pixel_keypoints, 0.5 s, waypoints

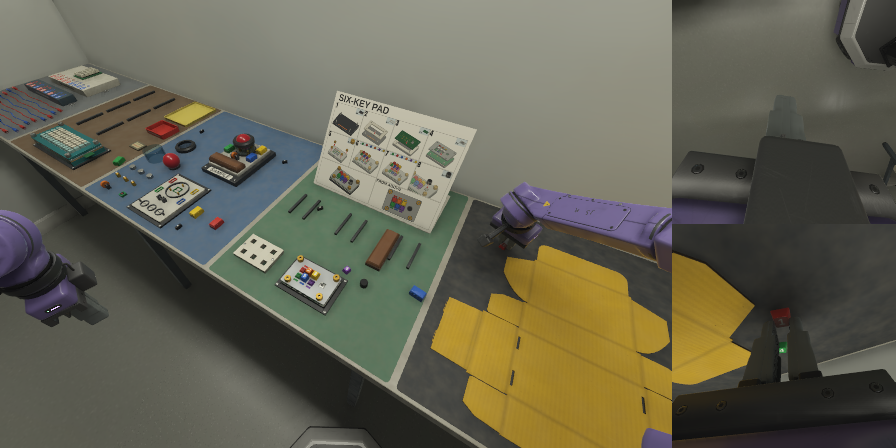R 467 47 762, 34 42 84, -58 -61 54, 14. L -433 164 506, 0 66 75, 63 58 -52, 0. Base. Camera 638, 0 -66 -75

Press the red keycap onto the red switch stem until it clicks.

R634472452640522433636510433 L209583499 B500500500
